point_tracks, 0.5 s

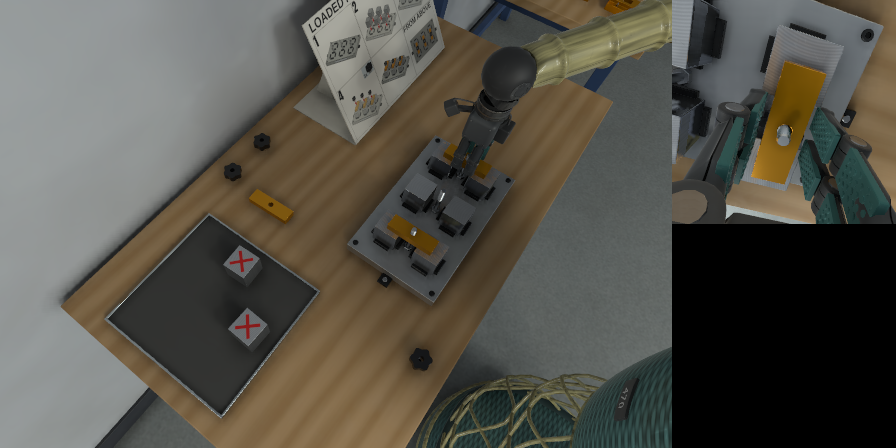R 282 -142 967, -2 47 88, 59 -71 39, 40. Base. Camera 855, 2 -47 -88
0: (486.6, 117.7, 0.861)
1: (461.9, 165.2, 0.955)
2: (475.4, 146.9, 0.978)
base: (0.000, 0.000, 0.000)

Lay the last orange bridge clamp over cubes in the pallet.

0: (487.1, 110.4, 0.843)
1: (461.4, 160.6, 0.936)
2: (476.4, 140.2, 0.961)
